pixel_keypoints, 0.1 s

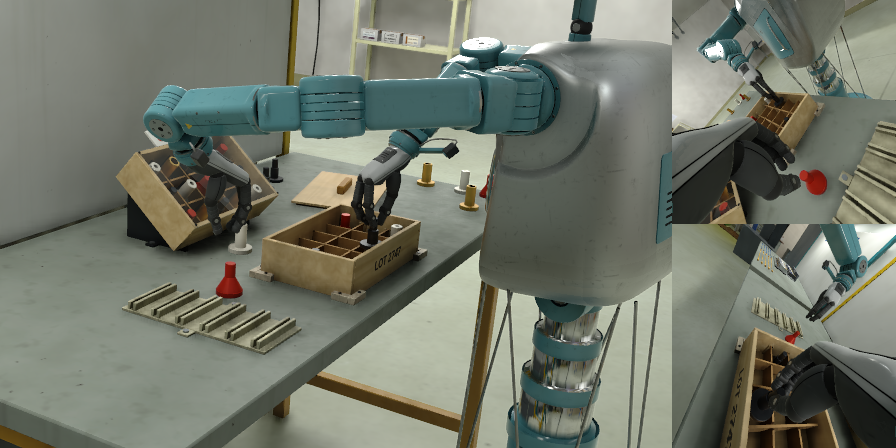R 73 -9 1765, -9 96 28, -84 7 -53, 6, tips 15 35 124, 24 56 125, 6 57 125. L -185 2 1581, -8 95 30, -74 15 -66, 15, tips 15 -31 125, 23 -62 125, 7 -62 125. Base. Camera 628, 8 -95 -30

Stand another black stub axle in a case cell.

R543419504541511503532512505t499514495i499493497m500493496 L393397500380503499399498501t500500500i500500499m500500500 B500500500
